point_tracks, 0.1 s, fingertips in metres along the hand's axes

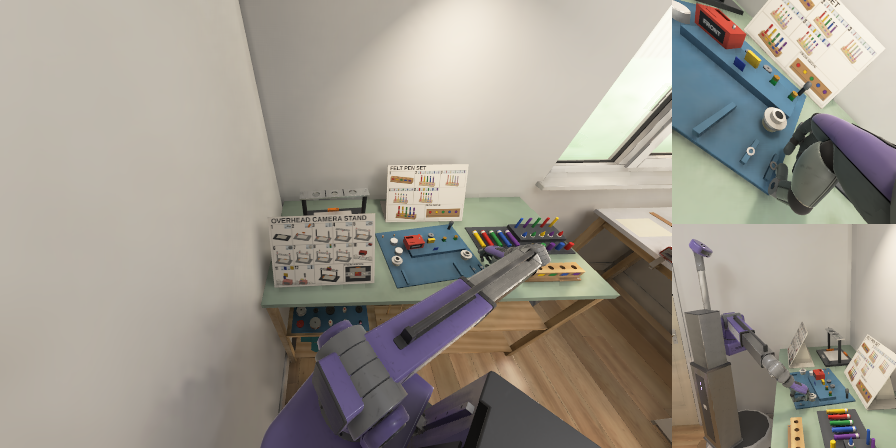R 650 178 992, 0 72 69, -17 -68 71, 2, tips 18 33 104, 19 62 104, 6 37 87, -8 31 79, -18 32 70. Base. Head -49 44. Camera 1668, 0 -73 -69
0: (496.5, 245.7, 0.910)
1: (484.6, 265.7, 0.985)
2: (481.4, 261.6, 1.000)
3 thumb: (0.018, 0.033, 0.104)
4 index: (0.019, 0.062, 0.104)
5 middle: (0.006, 0.037, 0.087)
6 ring: (-0.008, 0.031, 0.079)
7 little: (-0.018, 0.032, 0.070)
base: (0.000, 0.000, 0.000)
head: (-0.847, 0.759)

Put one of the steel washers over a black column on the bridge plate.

0: (495.1, 247.4, 0.917)
1: (483.4, 267.0, 0.992)
2: (480.3, 263.0, 1.007)
4 index: (0.019, 0.063, 0.104)
6 ring: (-0.009, 0.031, 0.078)
7 little: (-0.017, 0.033, 0.070)
